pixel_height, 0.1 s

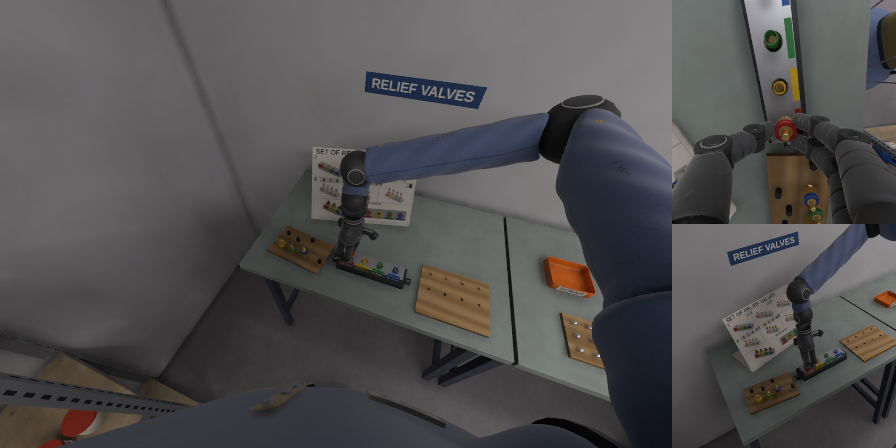R 50 748 492, 0 100 1, -53 0 -85, 20, tips 0 -22 177, 15 20 178, -15 20 178. Base. Camera 826, 0 77 64, 100 0 0

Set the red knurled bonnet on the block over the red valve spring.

R350251079500549500485t500511496i500493497m500492497 B500500500
